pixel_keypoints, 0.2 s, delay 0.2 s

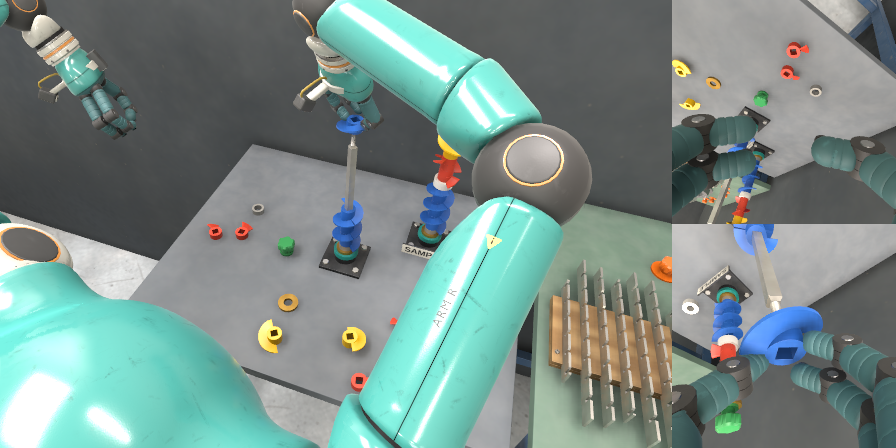R 35 -172 726, 20 32 93, -65 -67 37, 17, tips 0 -18 146, 12 20 146, -12 12 144. L -370 -176 824, 47 66 59, -19 -58 79, 32, tips 0 25 130, 12 -24 131, -12 -24 130. Base. Camera 763, 3 -69 -72

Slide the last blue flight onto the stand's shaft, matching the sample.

R504307548523375544514363536t500507498i500490497m500501500 L245270500299344503295364498t500500500i500500500m500500500 B500500500
